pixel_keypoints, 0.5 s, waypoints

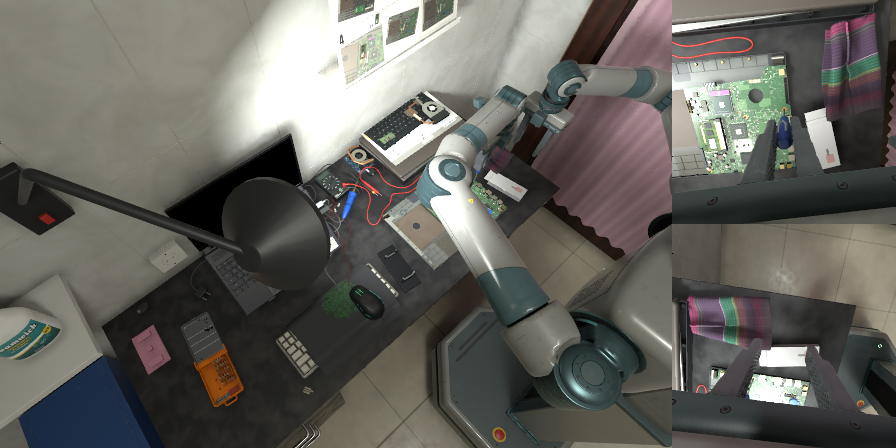R 596 -246 1211, 5 47 88, 64 66 -39, 61. L 457 -190 1224, 6 47 88, 75 -60 27, 19. Base. Camera 1131, -5 -47 -88

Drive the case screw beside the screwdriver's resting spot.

R705340500 L655371503646411496640407509 B500500500
